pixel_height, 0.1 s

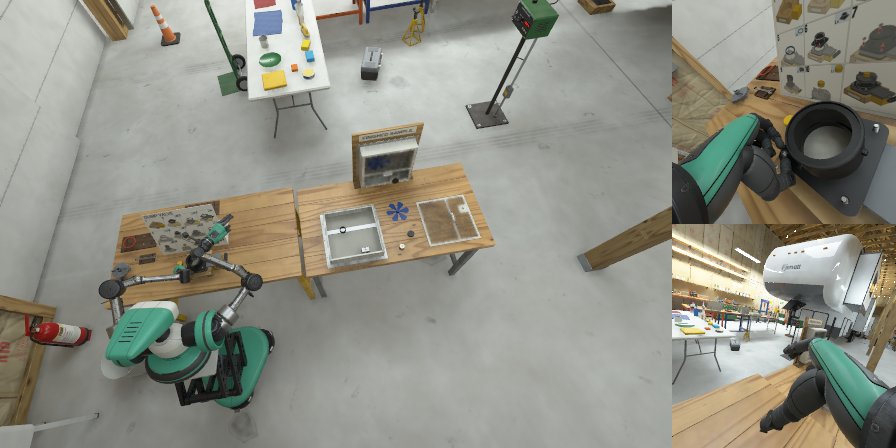R -694 1416 726, 7 73 68, 68 -53 50, 96, tips 15 -12 123, 23 106 124, 7 106 125, -10 40 66, -21 39 60. L -1000 1691 559, -2 98 18, 92 9 -39, 6, tips 17 -32 106, 18 -63 108, 6 -43 74, -10 -40 66, -21 -39 59. Base. Camera 1757, -6 89 45, 100 7 0

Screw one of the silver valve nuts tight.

R223223342500500500500t500500500i500500500m500500500r500500499l500500499 L188270063501489501501t500501501i500500500m500500500r500500500l500500500 B500500500
